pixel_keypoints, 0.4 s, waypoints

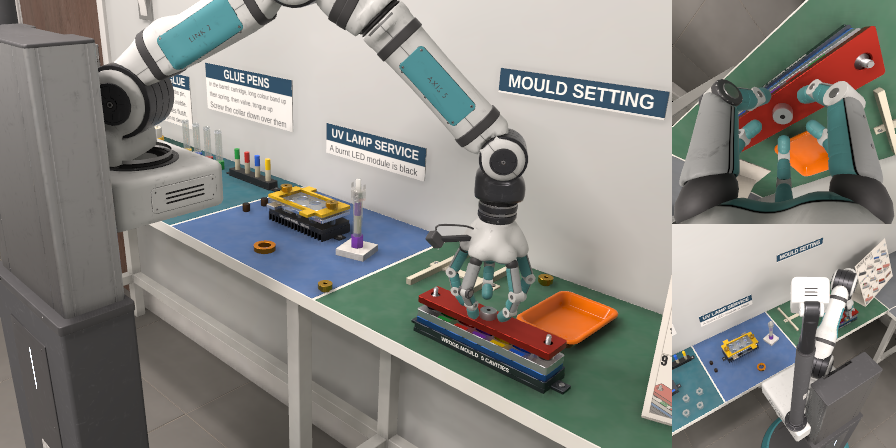R 250 129 1128, -1 93 37, 72 -25 64, 61, tips 0 -38 146, 37 -12 147, 23 31 146, -23 32 147, -37 -12 147. Base. Camera 633, 1 -93 -37

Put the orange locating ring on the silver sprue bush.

R586464579566569577598548576t500500500i500500500m500500500r500499500l500500500 B500500500
